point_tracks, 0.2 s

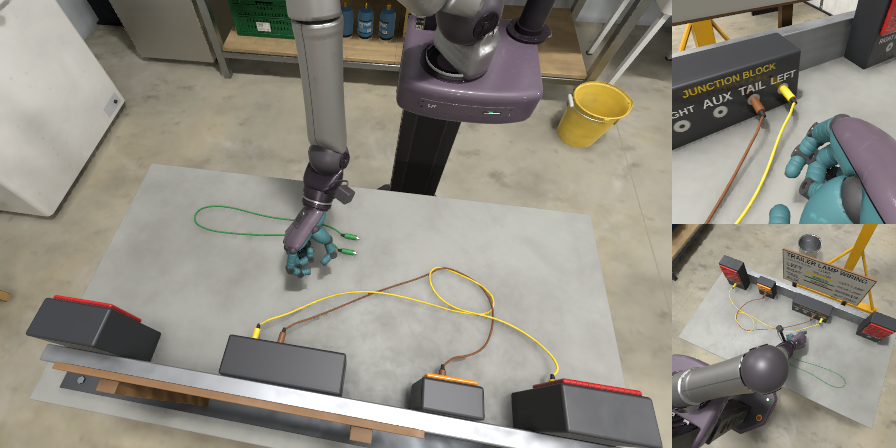R -38 96 747, 32 81 49, -86 47 -21, 13, tips 17 27 106, 17 67 108, 6 43 74, -10 40 66, -22 40 59. Base. Camera 772, -3 -49 -87
0: (294.8, 222.4, 0.688)
1: (323.5, 265.2, 0.751)
2: (309.7, 273.1, 0.744)
3: (0.017, 0.027, 0.106)
4: (0.017, 0.067, 0.108)
5: (0.006, 0.043, 0.074)
6: (-0.010, 0.040, 0.066)
7: (-0.022, 0.040, 0.059)
base: (0.000, 0.000, 0.000)

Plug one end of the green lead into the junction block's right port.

0: (298.5, 209.4, 0.715)
1: (331.9, 244.7, 0.784)
2: (321.8, 255.5, 0.773)
4: (0.017, 0.067, 0.107)
7: (-0.021, 0.039, 0.059)
